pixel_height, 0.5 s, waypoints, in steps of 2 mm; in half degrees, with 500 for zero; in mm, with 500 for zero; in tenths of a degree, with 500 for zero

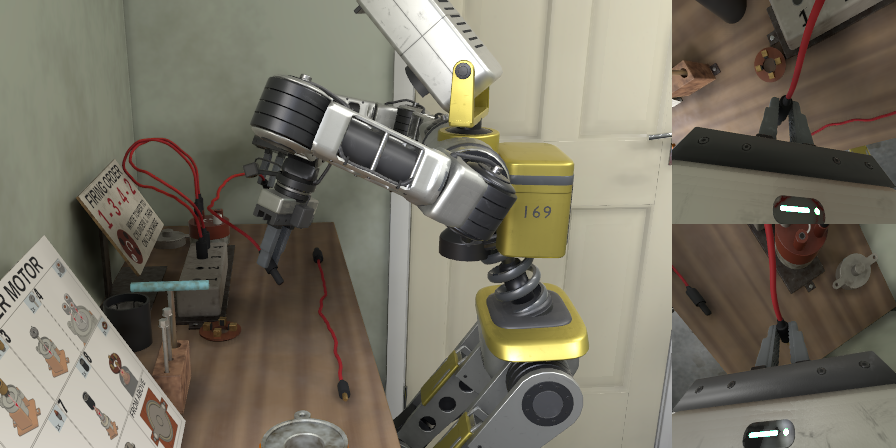R -164 404 1663, -30 89 -34, -94 -20 28, 14. L -116 425 1175, -34 94 -8, 52 25 82, 15. Base. Camera 1351, 0 29 96, 100 0 0

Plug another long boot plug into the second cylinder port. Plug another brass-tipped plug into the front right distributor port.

R244175486447527518486 L232233473529467550485 B500500500
